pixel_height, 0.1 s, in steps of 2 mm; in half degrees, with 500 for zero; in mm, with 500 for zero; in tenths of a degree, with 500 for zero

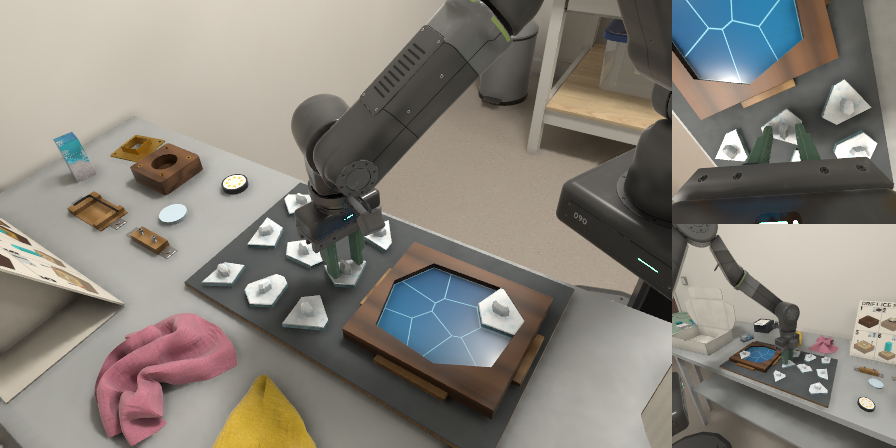R -41 548 520, 0 100 1, -82 0 -57, 32. Base. Camera 1386, -7 67 74, 100 10 0

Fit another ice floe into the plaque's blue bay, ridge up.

R344263418500500500468 B500500500
